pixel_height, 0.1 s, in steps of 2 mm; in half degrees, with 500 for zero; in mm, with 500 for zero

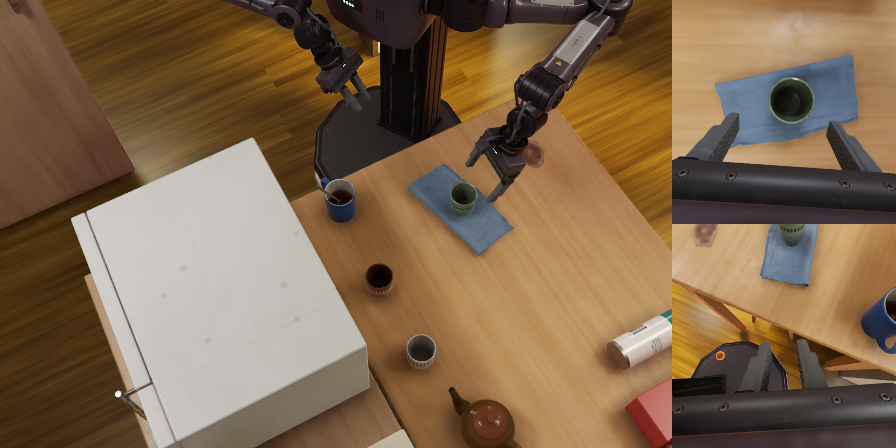R -26 1462 1080, 49 80 -34, -57 0 -82, 26. L 246 1505 878, -36 92 -16, -39 0 92, 94. Camera 2353, -5 89 46, 100 6 0

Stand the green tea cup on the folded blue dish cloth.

R360100446 L497175440500500500500
